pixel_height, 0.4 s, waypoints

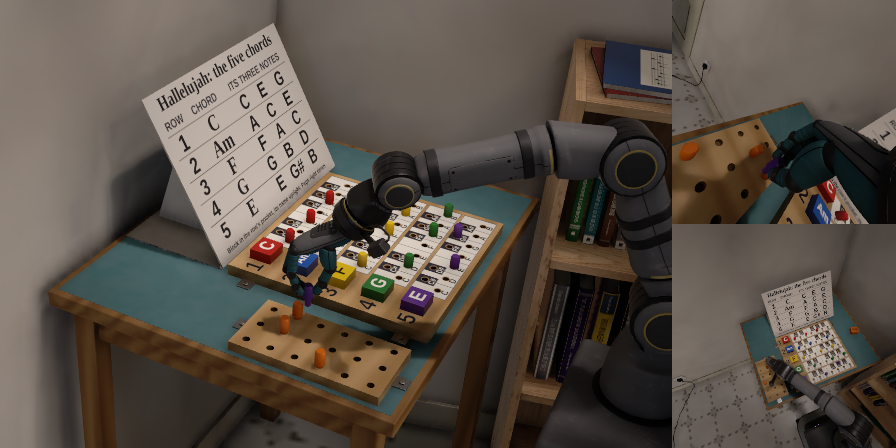R 21 830 1173, -1 100 0, -99 -1 14, 9, tips 13 29 104, 20 51 105, 6 51 104. Base. Camera 918, 4 52 85, 100 -7 0

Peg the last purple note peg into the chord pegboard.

R385246089500533499491t501509497i499496498m500497499 B500500500
